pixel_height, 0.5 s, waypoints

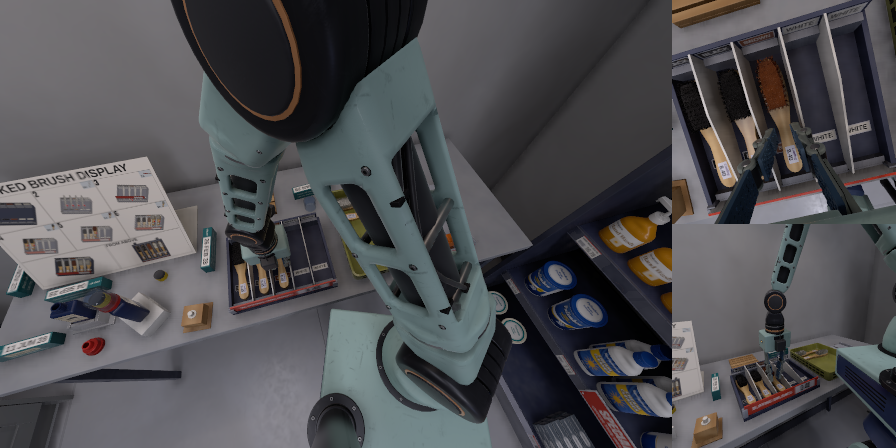R -162 636 270, -4 99 15, 96 0 27, 29. Base. Camera 695, 0 85 53, 100 0 0

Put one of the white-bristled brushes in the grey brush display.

R277260069500500500499 B500500500
